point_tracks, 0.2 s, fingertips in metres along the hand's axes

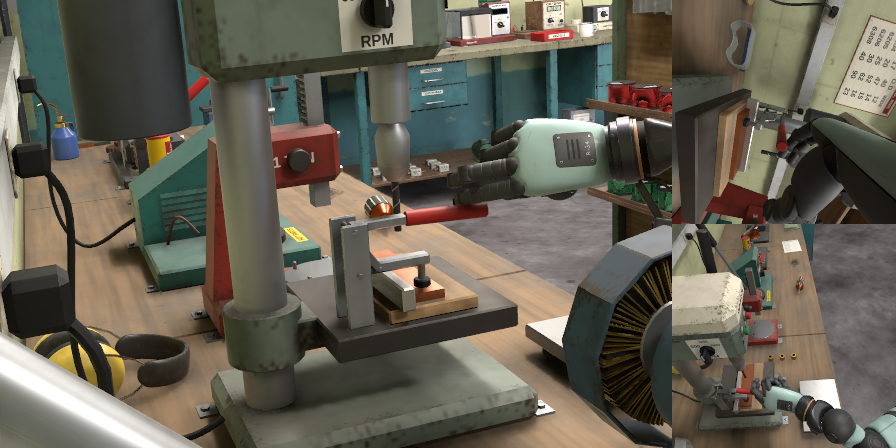R 160 -34 978, -53 16 83, -84 0 -54, 55, tips 15 11 125, 24 80 125, 5 82 125, -11 40 66, -27 38 59. Base. Camera 1361, -8 -96 -26
0: (569.4, 166.5, 0.878)
1: (511.4, 191.3, 0.998)
2: (458.4, 190.1, 0.957)
3 thumb: (0.015, 0.011, 0.125)
4 index: (0.024, 0.080, 0.125)
5 middle: (0.005, 0.082, 0.125)
6 ring: (-0.011, 0.040, 0.066)
7 little: (-0.027, 0.038, 0.059)
base: (0.000, 0.000, 0.000)

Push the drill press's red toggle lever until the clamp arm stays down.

0: (570.9, 166.6, 0.878)
1: (513.2, 191.0, 0.998)
2: (459.3, 190.4, 0.957)
3 thumb: (0.015, 0.012, 0.124)
4 index: (0.024, 0.083, 0.125)
6 ring: (-0.012, 0.040, 0.066)
